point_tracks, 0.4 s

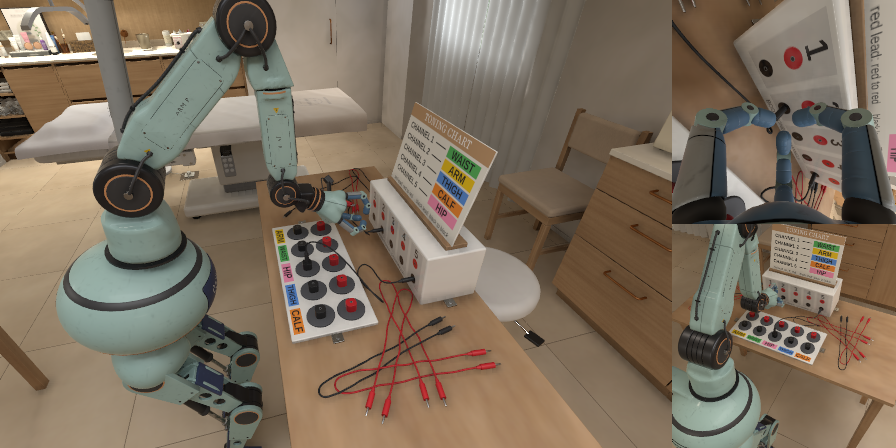R 80 -15 948, 82 28 49, 52 -3 -85, 21, tips 0 -19 132, 16 9 133, -15 9 132. Base. Camera 612, -2 -82 -57
0: (327.6, 204.0, 0.889)
1: (359.5, 217.9, 0.966)
2: (368.2, 217.2, 0.931)
3: (0.000, -0.019, 0.132)
4: (0.016, 0.009, 0.133)
5: (-0.015, 0.009, 0.132)
base: (0.000, 0.000, 0.000)

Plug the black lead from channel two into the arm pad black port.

0: (322.2, 185.3, 0.894)
1: (348.6, 205.2, 0.980)
2: (359.1, 198.5, 0.956)
5: (-0.015, 0.010, 0.132)
